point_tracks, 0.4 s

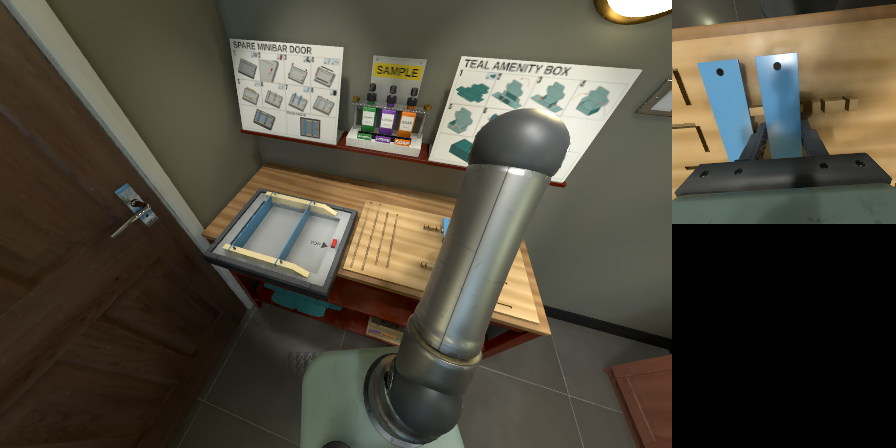R 393 133 765, 0 66 75, -95 -23 20, 46. Base. Camera 697, 0 -66 -75
0: (465.4, 240.9, 0.675)
1: (460.2, 264.5, 0.759)
2: (439.8, 259.4, 0.772)
base: (0.000, 0.000, 0.000)

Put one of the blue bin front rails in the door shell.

0: (465.2, 231.2, 0.644)
1: (458.2, 256.4, 0.729)
2: (440.2, 252.0, 0.740)
